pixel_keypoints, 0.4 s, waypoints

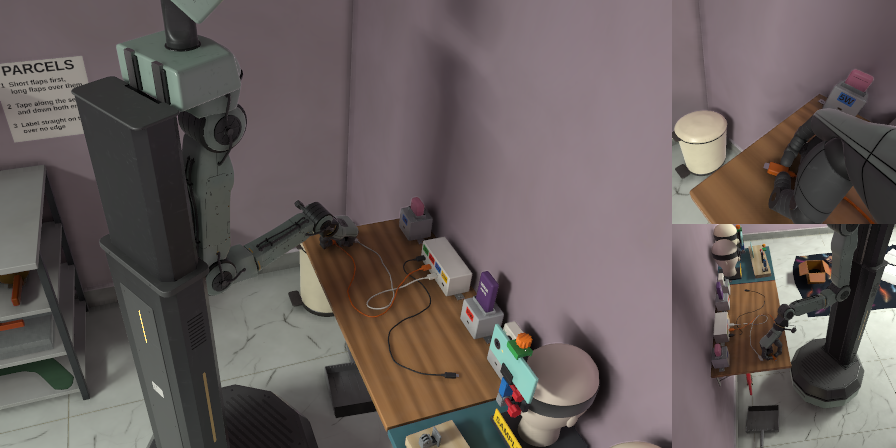R -6 63 1985, -18 60 78, 81 -35 47, 2, tips 23 39 128, 25 67 131, 8 53 79, -13 50 71. Base. Camera 1244, 2 -80 -60

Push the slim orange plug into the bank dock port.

R507473469498510472501508470t500503499i500495497m500501498r500501496 B500500500
